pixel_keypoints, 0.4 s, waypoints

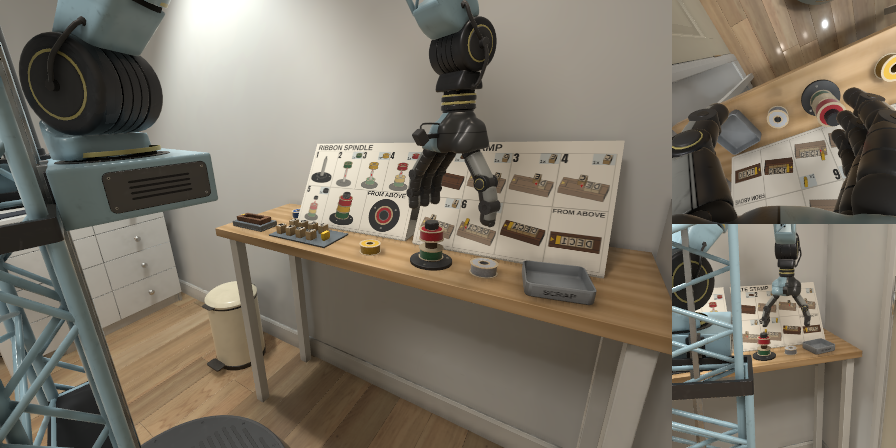R 232 -39 645, 6 95 32, -45 -26 85, 139, tips 0 -83 176, 30 80 178, 0 80 178, -30 80 178. Base. Camera 347, -6 -95 -31

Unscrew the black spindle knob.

R603373626612466644590445603t500512500i500482499m500483499r500482499 B500500500
